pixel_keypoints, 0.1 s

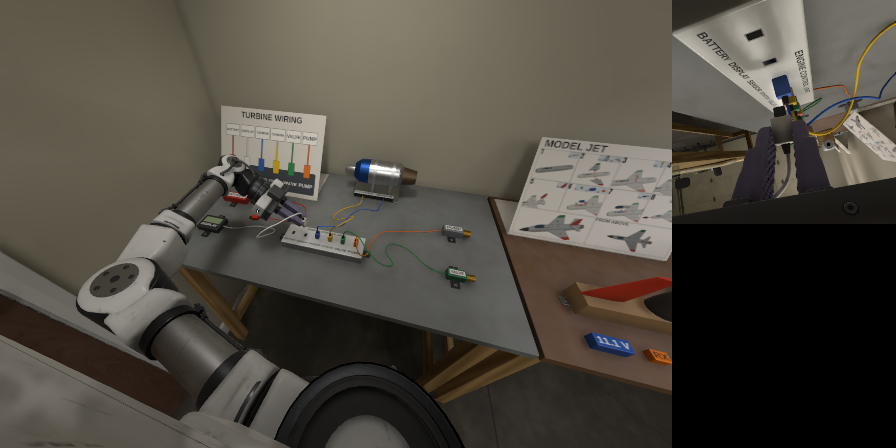R -103 -15 648, 79 56 25, 32 -72 62, 16. Camera 546, 0 -71 -70

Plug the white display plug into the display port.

R430463525464502531466495517
